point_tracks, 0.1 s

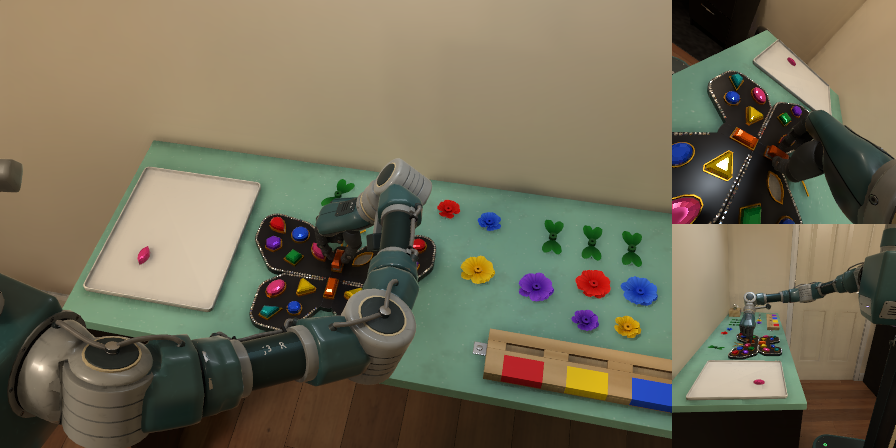R 2 56 1472, 0 64 77, -96 -20 17, 3, tips 16 33 124, 16 57 126, 7 45 63, -10 43 56, -22 42 51. Base. Camera 1967, -4 -65 -76
0: (336.1, 210.3, 1.380)
1: (342.4, 255.5, 1.470)
2: (330.1, 252.9, 1.474)
3: (0.016, 0.033, 0.124)
4: (0.016, 0.057, 0.126)
5: (0.007, 0.045, 0.063)
6: (-0.010, 0.043, 0.056)
7: (-0.022, 0.042, 0.051)
base: (0.000, 0.000, 0.000)

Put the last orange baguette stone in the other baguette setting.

0: (336.3, 213.1, 1.384)
1: (341.8, 257.9, 1.474)
2: (331.0, 255.6, 1.478)
3: (0.016, 0.044, 0.121)
4: (0.018, 0.046, 0.122)
6: (-0.011, 0.042, 0.056)
7: (-0.022, 0.042, 0.050)
